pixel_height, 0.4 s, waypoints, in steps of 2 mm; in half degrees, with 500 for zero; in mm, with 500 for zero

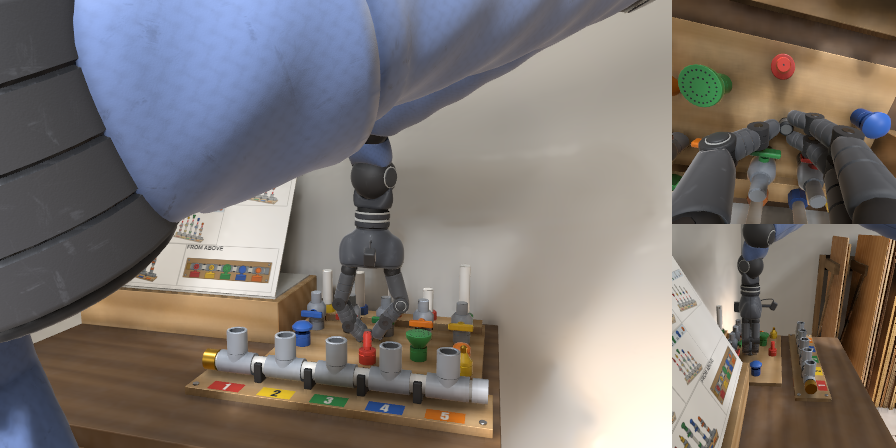R 55 303 875, -3 100 1, -99 -3 17, 8, tips 0 -17 176, 15 13 177, -15 14 178. Camera 1168, 0 14 99, 100 1 0

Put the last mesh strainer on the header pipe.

R383303461500502501492t500508497i500494498m500494498
